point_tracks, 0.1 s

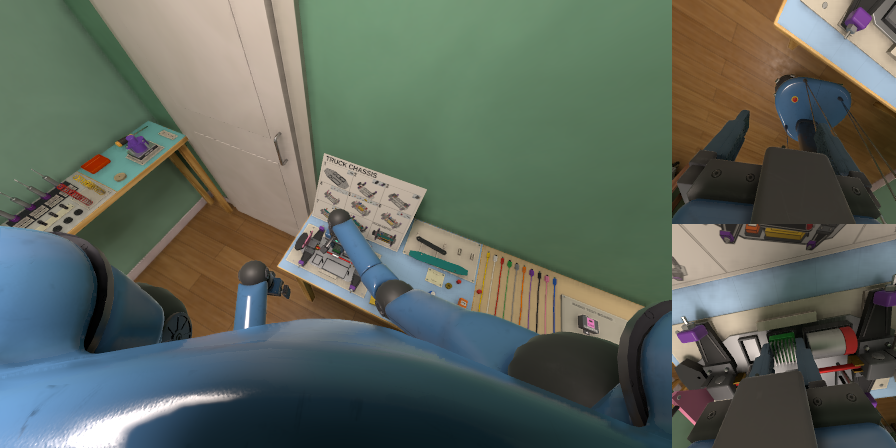R 10 97 951, 0 50 87, 90 39 -22, 33. L -224 247 806, 0 49 87, 99 9 -5, 94. Base. Camera 1727, 0 -50 -87
0: (337.7, 232.7, 0.847)
1: (331.8, 243.2, 0.957)
2: (342.9, 248.3, 0.945)
10: (263.6, 283.0, 0.702)
11: (288.4, 293.5, 0.803)
12: (257.4, 290.0, 0.810)
base: (0.000, 0.000, 0.000)

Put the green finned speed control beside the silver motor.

0: (337.4, 232.8, 0.848)
1: (330.5, 242.8, 0.959)
2: (343.7, 248.9, 0.945)
10: (263.7, 283.0, 0.702)
11: (288.5, 293.5, 0.803)
12: (257.5, 289.9, 0.810)
